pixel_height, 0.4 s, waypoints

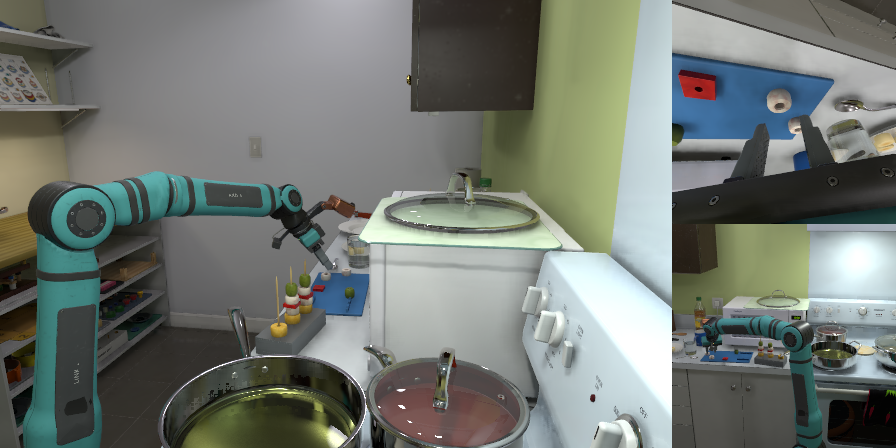R -36 433 1338, 50 85 18, -33 0 94, 36. Base. Camera 491, 0 23 97, 100 2 0

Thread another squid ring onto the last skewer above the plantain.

R325273026 B500500500
